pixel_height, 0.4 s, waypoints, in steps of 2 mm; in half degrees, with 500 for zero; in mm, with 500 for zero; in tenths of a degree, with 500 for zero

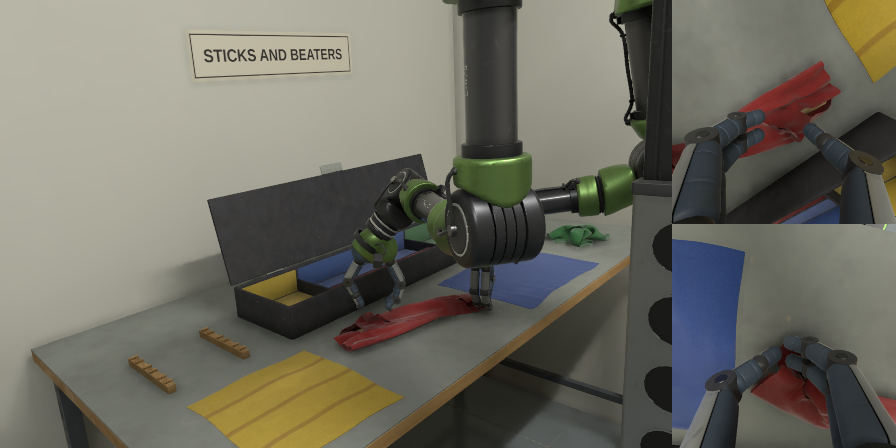R 298 478 1126, 0 100 0, -51 0 -86, 3, tips 0 -11 145, 12 8 146, -12 8 146. L 46 413 1019, -5 100 5, -100 -6 8, 42, tips 0 30 146, 12 -29 146, -12 -29 146. Base. Camera 1295, -2 24 97, 100 8 0

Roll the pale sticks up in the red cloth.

R488302407500500500502t500500500i500500500m500501500 L366296439496469495501t500500500i500500500m500500500 B500500500
